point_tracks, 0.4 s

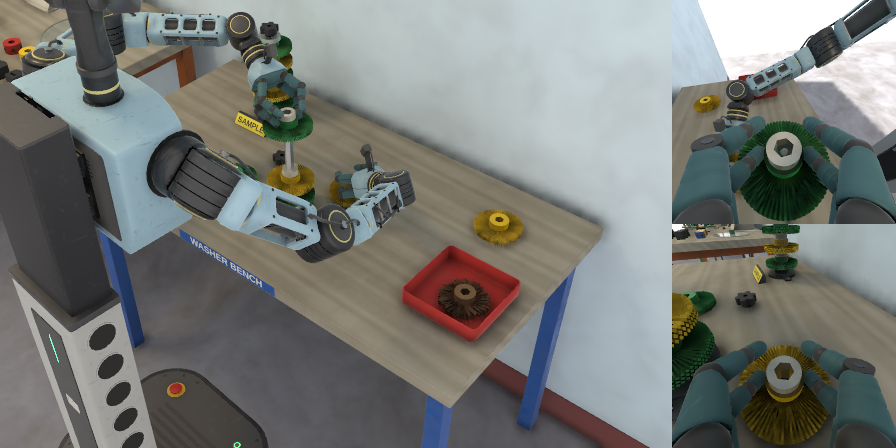R 35 -108 1953, -44 -15 89, 87 -33 37, 34, tips 19 -25 131, 19 25 131, -19 28 131, -19 -28 131. L -102 -238 1765, 48 85 -24, -84 36 -41, 38, tips 19 27 131, 19 -27 131, -19 -28 131, -19 28 131. Base. Camera 1244, 0 -75 -66
0: (374.2, 182.9, 1.846)
1: (340.1, 181.0, 1.943)
2: (359.7, 174.0, 1.963)
3: (0.019, -0.025, 0.131)
4: (0.019, 0.025, 0.131)
5: (-0.019, 0.028, 0.131)
6: (-0.019, -0.028, 0.131)
10: (261.9, 67.3, 1.794)
11: (275.6, 116.2, 1.753)
12: (298.9, 108.1, 1.777)
13: (0.019, 0.027, 0.131)
14: (0.019, -0.027, 0.131)
15: (-0.019, -0.028, 0.131)
16: (-0.019, 0.028, 0.131)
base: (0.000, 0.000, 0.000)

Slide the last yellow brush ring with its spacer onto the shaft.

0: (374.3, 178.7, 1.838)
1: (339.8, 177.0, 1.934)
2: (360.0, 169.9, 1.955)
3: (0.019, -0.026, 0.131)
4: (0.019, 0.026, 0.131)
5: (-0.019, 0.025, 0.131)
6: (-0.019, -0.026, 0.131)
10: (263.8, 94.6, 1.839)
11: (277.1, 143.0, 1.799)
12: (299.9, 134.7, 1.822)
15: (-0.019, -0.023, 0.130)
16: (-0.019, 0.023, 0.130)
